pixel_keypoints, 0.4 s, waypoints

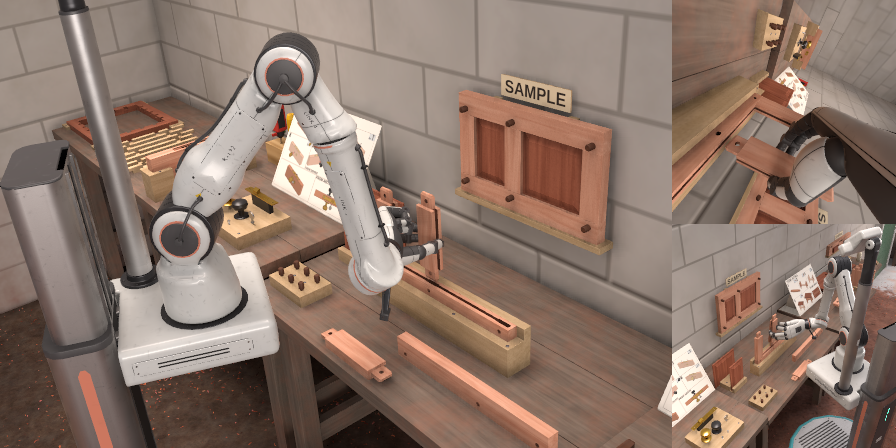R 198 32 1686, 80 -11 59, -59 -32 74, 44, tips 23 33 177, 33 99 178, 9 98 178, -14 61 79, -31 60 72. Base. Camera 1044, -10 -88 -46

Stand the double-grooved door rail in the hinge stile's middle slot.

R547535501595529504580519498t501531491i498485496m499486495r500500500l501500500 B500500500
